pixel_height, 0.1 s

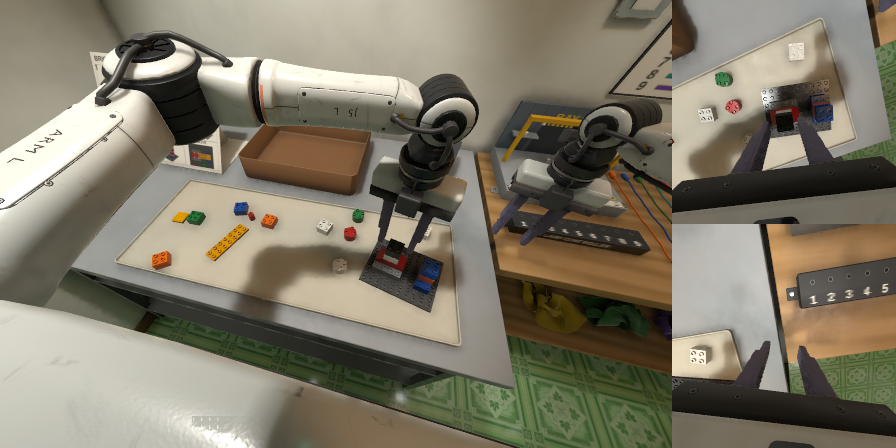R 396 433 317, 0 100 0, 85 0 -52, 48. L 121 390 268, 0 100 0, 88 0 -47, 48. Base. Head 14 52. Camera 500, 0 78 62, 100 0 0

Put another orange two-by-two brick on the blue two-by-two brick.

R510232067 L382227135500497500502 B500500500
